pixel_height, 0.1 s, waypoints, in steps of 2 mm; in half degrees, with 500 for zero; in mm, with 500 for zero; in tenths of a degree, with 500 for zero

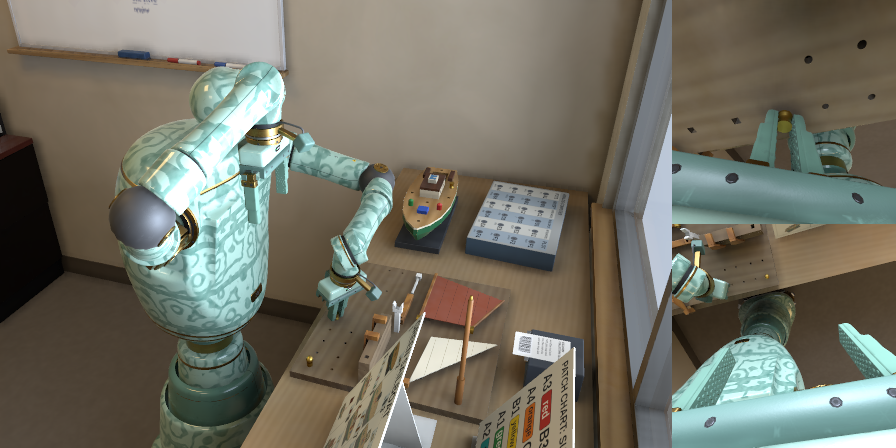R -127 522 985, 0 100 0, -33 0 -95, 110. L -9 925 1171, -15 97 17, -76 0 -65, 14. Base. Camera 1800, 0 50 87, 100 1 0

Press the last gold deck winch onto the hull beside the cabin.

R267200639500500500500 L336295461499499501486 B500500500
